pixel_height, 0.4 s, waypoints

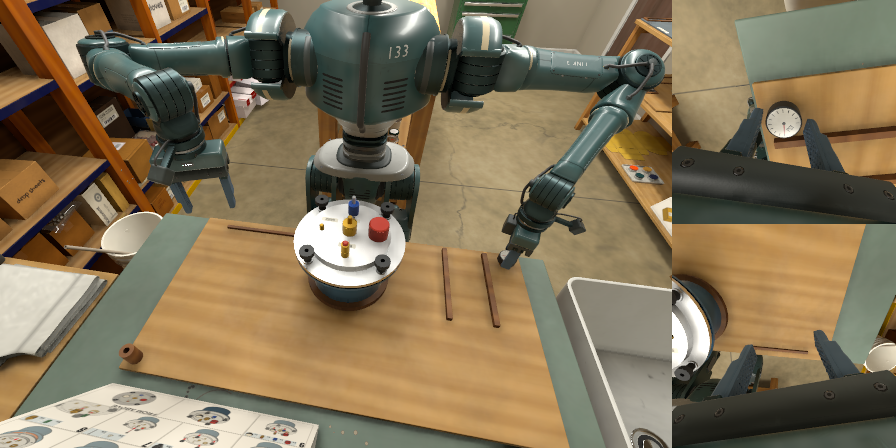R -245 410 432, 0 100 -1, -99 0 -17, 70. L 422 626 464, 0 100 0, -50 1 -86, 50. Base. Camera 676, -1 74 68, 100 1 0

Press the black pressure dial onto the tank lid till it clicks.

R209202265 L507257039500500500500
